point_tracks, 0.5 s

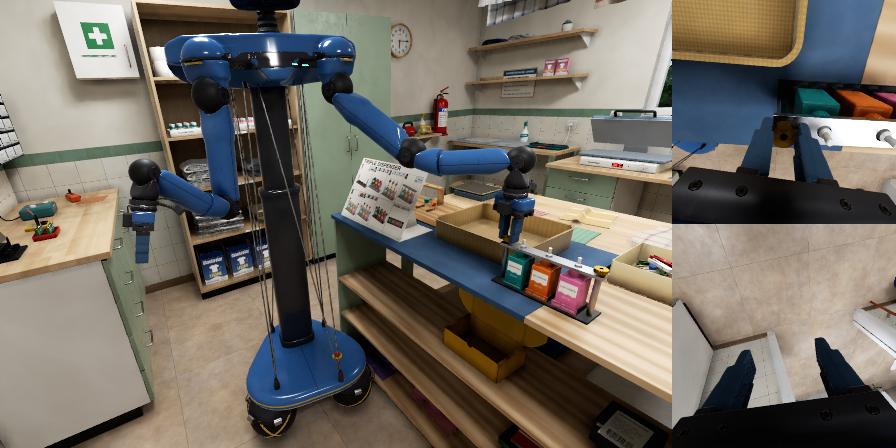R -525 86 887, -9 99 8, 52 11 -85, 69. L 509 36 966, 6 93 37, 41 31 -85, 26. Base. Camera 555, -5 -93 -36
0: (142.6, 210.6, 0.878)
1: (140.4, 251.7, 0.925)
2: (141.1, 258.1, 0.849)
10: (513.7, 196.0, 0.922)
11: (514.8, 237.9, 0.946)
12: (501.2, 232.5, 0.986)
base: (0.000, 0.000, 0.000)

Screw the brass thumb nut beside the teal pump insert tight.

0: (142.5, 210.7, 0.877)
1: (140.4, 251.9, 0.924)
2: (141.0, 258.2, 0.849)
10: (513.5, 196.8, 0.921)
11: (507.7, 239.6, 0.941)
12: (507.8, 232.3, 0.988)
